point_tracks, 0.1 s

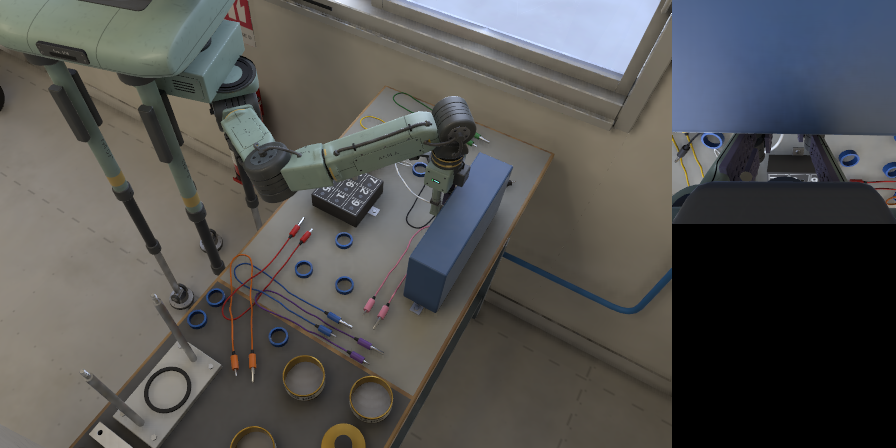R 224 -44 1206, 4 58 81, -53 70 -47, 21. Base. Camera 1963, -3 -57 -82
0: (444.2, 166.3, 1.109)
1: (441.6, 196.3, 1.216)
2: (433.3, 209.2, 1.197)
base: (0.000, 0.000, 0.000)

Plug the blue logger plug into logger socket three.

0: (445.2, 162.0, 1.098)
1: (443.0, 191.7, 1.207)
2: (433.4, 206.5, 1.184)
